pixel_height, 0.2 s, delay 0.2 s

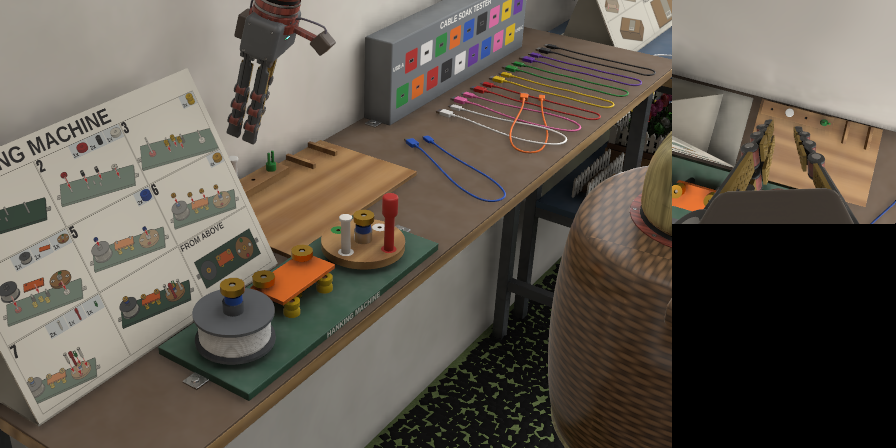R -130 610 1345, -25 96 9, 34 0 94, 30. Base. Camera 761, 0 51 86, 100 0 0

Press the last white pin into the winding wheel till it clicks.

R232128128501499501500 B500500500
